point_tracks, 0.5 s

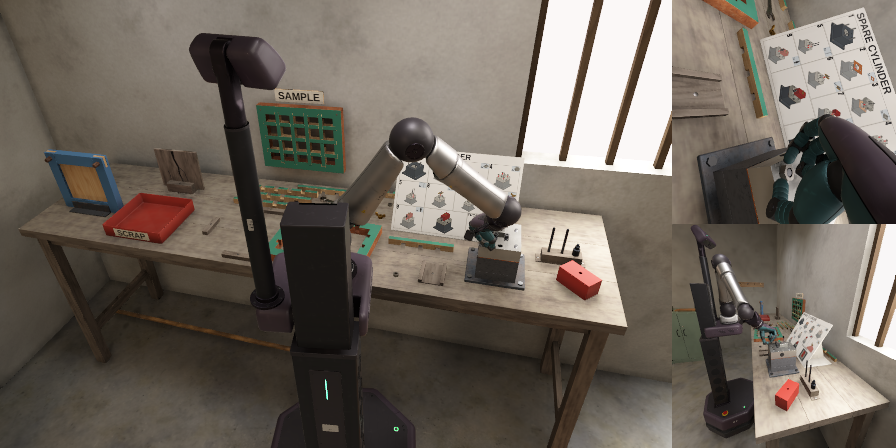R 446 61 1489, 33 70 64, -39 -51 76, 9, tips 18 30 107, 18 65 108, 6 44 74, -10 40 66, -22 39 59. Base. Camera 1055, -5 -82 -57
0: (477.6, 215.0, 1.412)
1: (486.4, 245.7, 1.478)
2: (480.4, 240.5, 1.500)
3: (0.018, 0.030, 0.107)
4: (0.018, 0.065, 0.108)
5: (0.006, 0.044, 0.074)
6: (-0.010, 0.040, 0.066)
7: (-0.022, 0.039, 0.059)
base: (0.000, 0.000, 0.000)

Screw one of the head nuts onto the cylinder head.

0: (473.2, 213.8, 1.419)
1: (482.3, 244.5, 1.485)
2: (476.8, 239.6, 1.506)
3: (0.017, 0.031, 0.107)
4: (0.018, 0.063, 0.108)
5: (0.006, 0.044, 0.073)
6: (-0.010, 0.040, 0.065)
7: (-0.021, 0.039, 0.059)
base: (0.000, 0.000, -0.001)
